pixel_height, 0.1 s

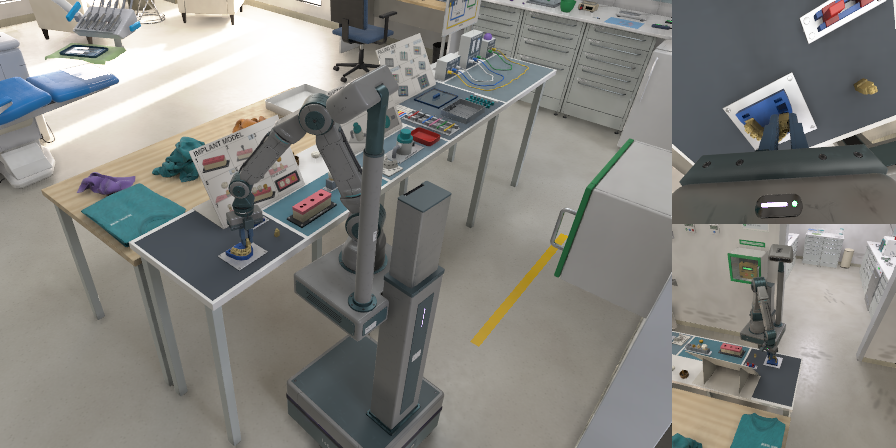R -276 1131 1406, 0 100 0, 88 0 47, 14. Base. Camera 1179, 2 60 80, 100 -3 0

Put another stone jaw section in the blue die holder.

R246240044500500500486 B500500500
